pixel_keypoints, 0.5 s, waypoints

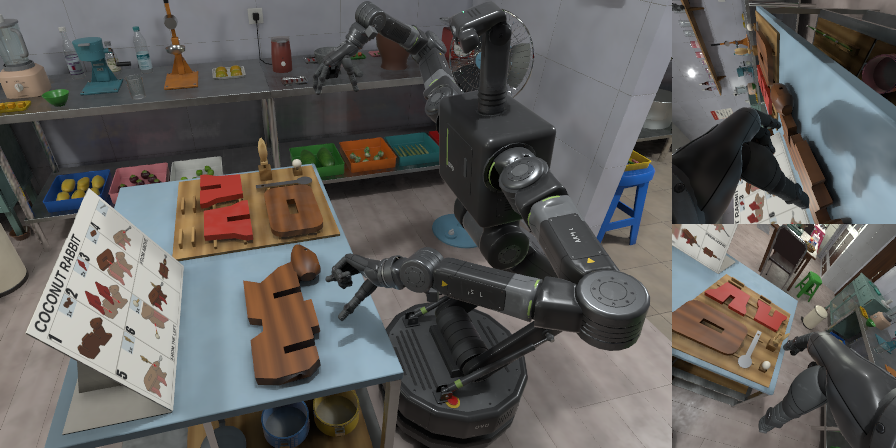R 3 -413 1363, 2 86 52, -99 9 -11, 96, tips 15 -12 123, 23 106 124, 6 106 125, -10 40 66, -21 39 60. L 0 156 974, -75 62 21, 25 57 -79, 72, tips 15 12 123, 15 -106 124, 6 -44 75, -10 -40 66, -22 -39 60. Base. Camera 772, -1 -81 -59

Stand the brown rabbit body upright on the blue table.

R479261528501319512464323519t500500500i500500500m500500500r500500500l500500500 L541556500505627503494586498t500500500i500500500m499501501r500500500l500500501 B500500500
